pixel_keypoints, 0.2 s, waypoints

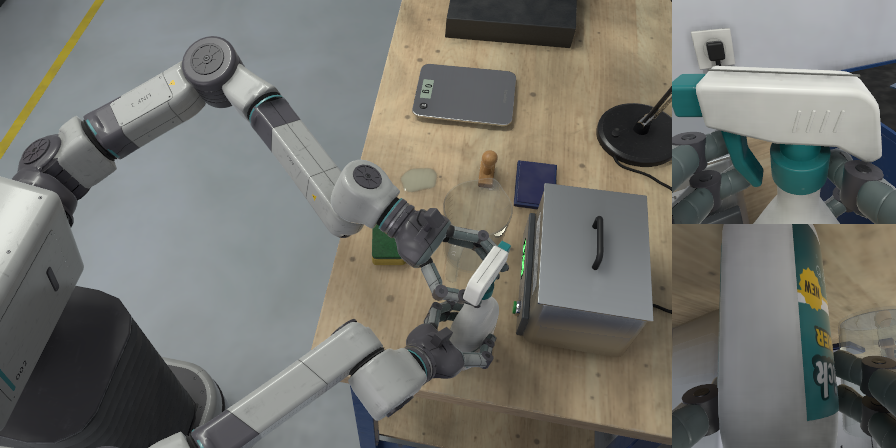R 225 170 1050, 67 -24 70, -68 -58 45, 51, tips 0 -33 145, 12 34 147, -12 36 147. L 222 89 955, 79 60 -14, -61 72 -34, 44, tips 0 31 144, 12 -34 147, -12 -25 145. Camera 1070, -8 -56 -83

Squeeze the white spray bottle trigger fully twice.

R593693500648669503621636497t500518495i500485497m500484497 L583512500634609500659559501t500501500i500499500m500499500
